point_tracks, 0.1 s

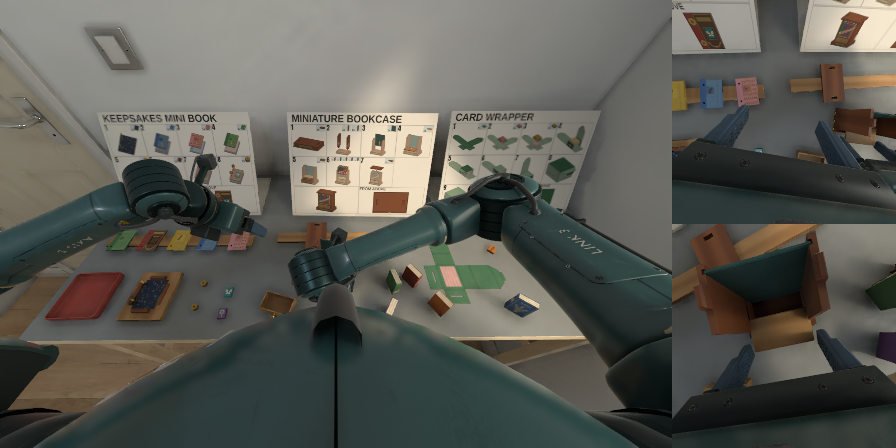R -16 137 531, 9 30 95, 98 15 -14, 88. L -210 6 495, 12 25 96, 96 21 -17, 93. Base. Head 0 50. Camera 540, 0 -65 -76
0: (320.6, 277.0, 0.417)
1: (306.5, 276.6, 0.538)
2: (350.7, 285.2, 0.523)
10: (202.7, 209.0, 0.380)
11: (263.0, 231.3, 0.486)
12: (217.7, 220.4, 0.505)
base: (0.000, 0.000, 0.000)
head: (0.000, 0.868)

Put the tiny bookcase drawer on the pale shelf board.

0: (320.5, 278.1, 0.416)
1: (305.2, 277.1, 0.537)
2: (352.0, 286.3, 0.521)
10: (202.6, 208.9, 0.380)
11: (263.0, 231.2, 0.485)
12: (217.6, 220.3, 0.505)
